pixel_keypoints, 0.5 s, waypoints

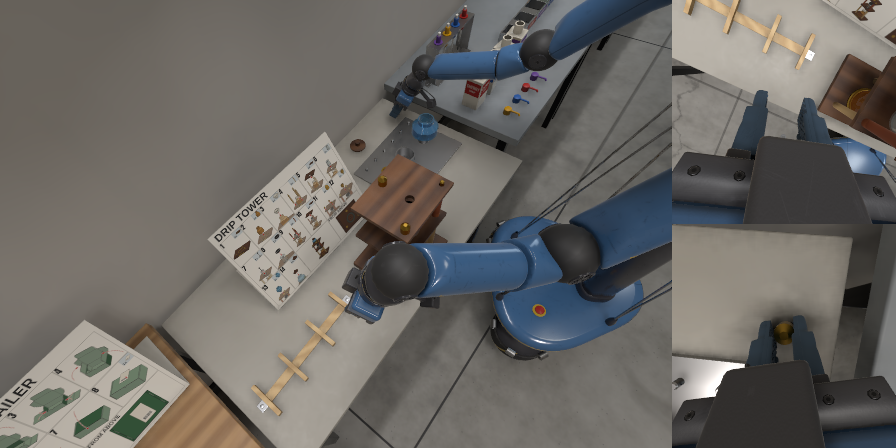R 217 -412 1329, -25 32 91, 41 -82 40, 20. L 40 142 684, -19 36 91, 40 -82 41, 33. Base. Camera 988, -12 -49 -86

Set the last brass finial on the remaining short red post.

R573282467557319472560313467 L538579438
